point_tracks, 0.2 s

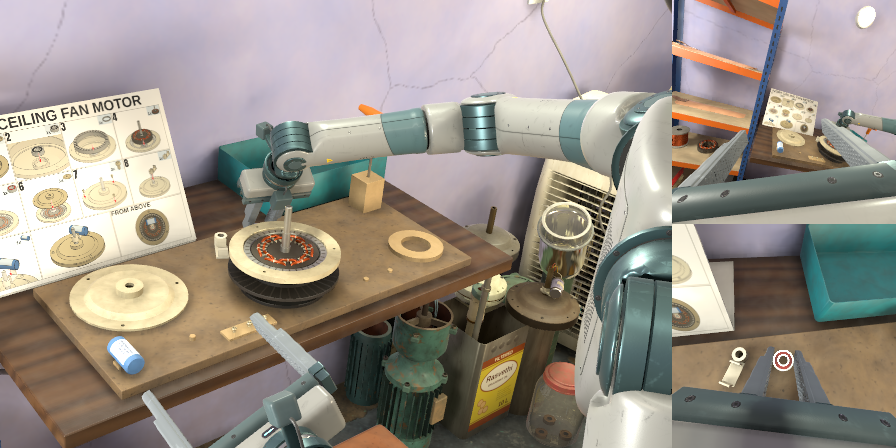R -150 -1 1764, -29 51 81, 91 -12 40, 34. L -135 150 969, -54 -39 75, 78 -56 28, 128. Base. Camera 920, 10 -87 -48
0: (272.4, 189.1, 1.666)
1: (244.5, 224.0, 1.753)
2: (270.8, 220.8, 1.775)
10: (262.6, 426.6, 0.880)
11: (264.2, 323.2, 0.990)
12: (150.0, 406.9, 0.949)
base: (0.000, 0.000, 0.000)

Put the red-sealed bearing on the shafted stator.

0: (277.1, 162.6, 1.636)
1: (249.9, 199.8, 1.722)
2: (270.3, 196.9, 1.741)
10: (262.7, 427.0, 0.879)
11: (264.3, 323.4, 0.990)
12: (150.0, 407.0, 0.949)
